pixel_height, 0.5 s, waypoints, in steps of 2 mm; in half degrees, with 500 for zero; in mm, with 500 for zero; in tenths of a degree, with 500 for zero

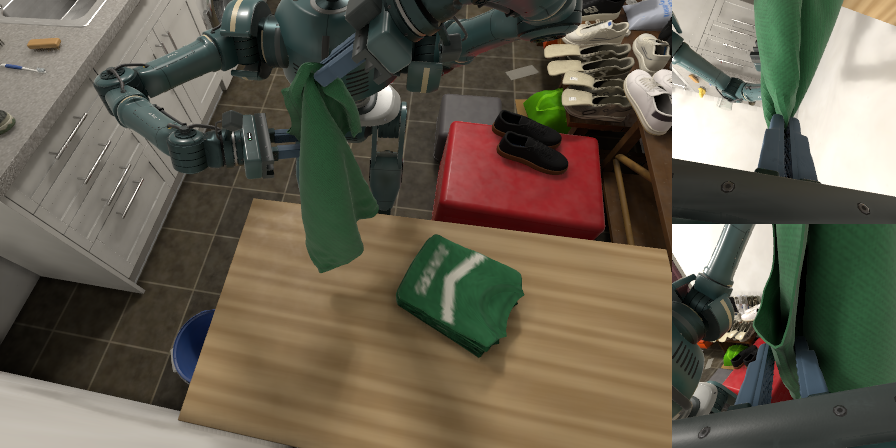R -89 539 471, 95 21 22, 22 1 -97, 22. L -40 346 418, -76 64 9, -12 0 -99, 3. Base. Camera 1738, -7 87 48, 100 8 0

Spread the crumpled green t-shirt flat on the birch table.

R312145595500500500496 L325071696500500500499 B500500500
